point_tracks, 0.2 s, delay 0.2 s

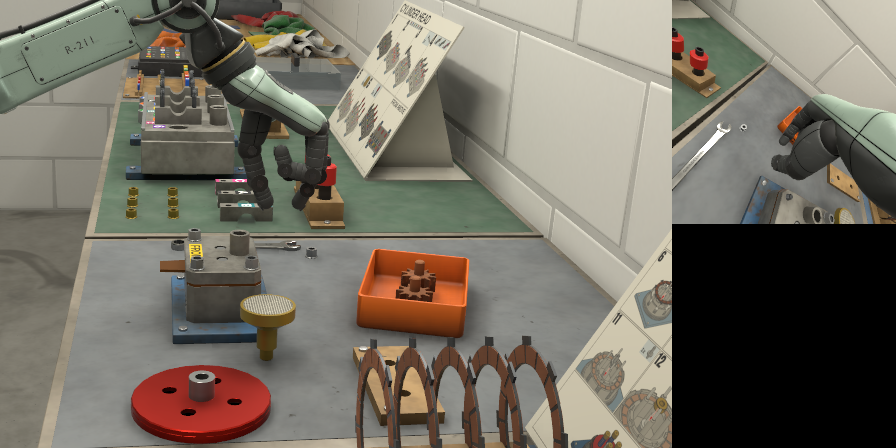R -64 -34 1193, -6 95 31, 99 1 17, 10, tips 19 36 149, 21 76 150, 8 53 90, -13 49 79. Camera 452, 5 -95 -31
0: (286.7, 96.9, 1.157)
1: (269.9, 194.5, 1.191)
2: (294.3, 194.8, 1.196)
3: (0.019, 0.036, 0.149)
4: (0.021, 0.076, 0.150)
5: (0.008, 0.053, 0.090)
6: (-0.013, 0.049, 0.079)

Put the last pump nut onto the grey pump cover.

0: (313.2, 116.4, 1.237)
1: (297.2, 207.3, 1.272)
2: (320.1, 207.4, 1.277)
3: (0.020, 0.036, 0.149)
4: (0.021, 0.077, 0.150)
5: (0.008, 0.052, 0.089)
